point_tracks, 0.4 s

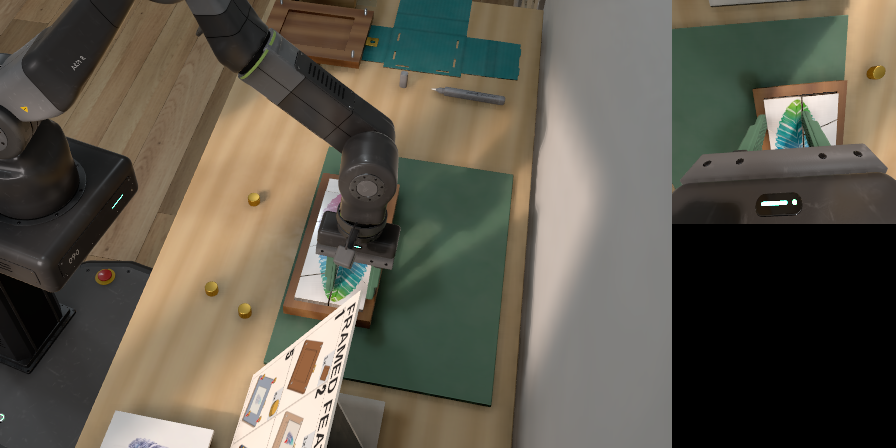R 22 92 1210, -9 72 69, -98 -20 8, 50. Base. Camera 1039, 0 -63 -77
0: (359.0, 226.7, 1.128)
1: (373.0, 289.0, 1.208)
2: (327.1, 279.3, 1.213)
base: (0.000, 0.000, 0.000)

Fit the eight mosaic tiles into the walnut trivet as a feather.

0: (359.7, 227.0, 1.129)
1: (378.2, 290.4, 1.208)
2: (322.5, 278.5, 1.214)
